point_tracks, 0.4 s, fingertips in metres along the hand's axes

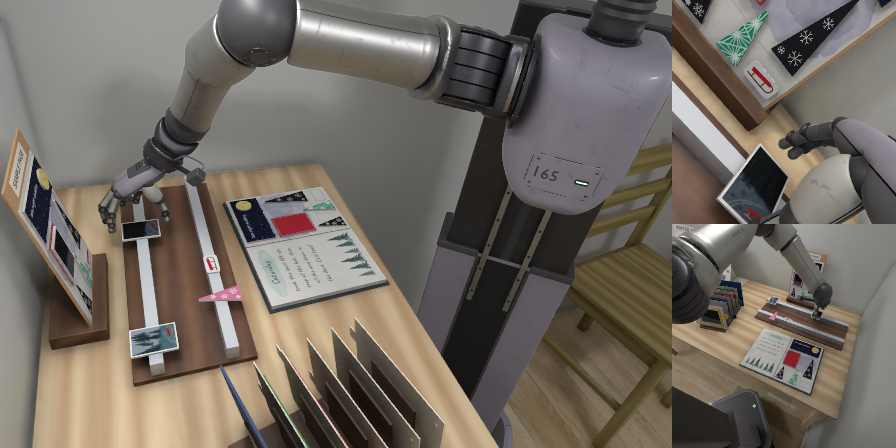R -339 -5 881, -10 79 61, -93 14 -33, 73, tips 13 -4 104, 20 82 106, 5 82 105, -8 34 56. Base. Camera 623, 11 -79 -61
0: (127.5, 160.1, 0.807)
1: (166.0, 216.7, 0.896)
2: (108.2, 224.0, 0.865)
3 thumb: (0.013, -0.004, 0.104)
4 index: (0.020, 0.082, 0.106)
5 middle: (0.005, 0.082, 0.105)
6 ring: (-0.008, 0.034, 0.056)
base: (0.000, 0.000, 0.000)

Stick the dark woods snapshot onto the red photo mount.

0: (129.6, 169.8, 0.817)
1: (166.9, 224.8, 0.907)
2: (109.9, 231.9, 0.875)
